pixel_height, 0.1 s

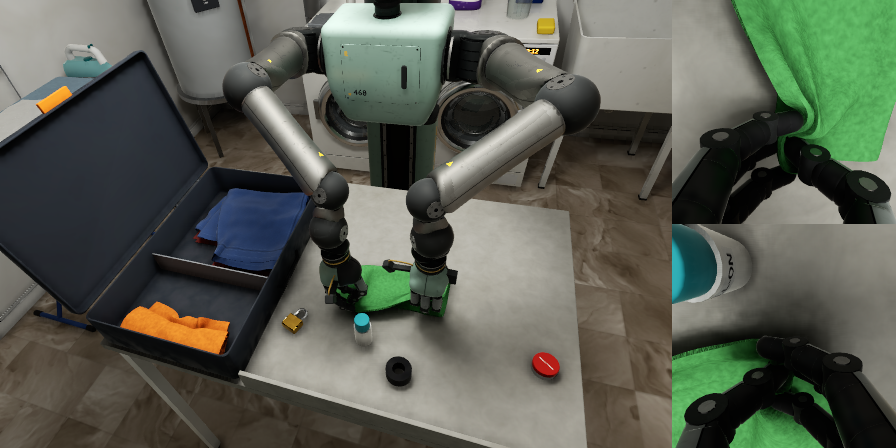R -55 815 574, 9 100 -2, -98 9 15, 1, tips 0 -5 144, 23 -10 141, 0 13 148, -23 -7 141. L 123 797 546, 4 99 10, 35 -11 93, 2, tips 0 9 144, 23 4 144, 0 -11 147, -23 4 143. Base. Camera 853, -7 70 71, 99 10 0

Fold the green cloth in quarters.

R346292050501509502499t500523486i500498499m500478492r500498498 L427299056500500500498t500478487i500507496m500516493r500505497 B500500500
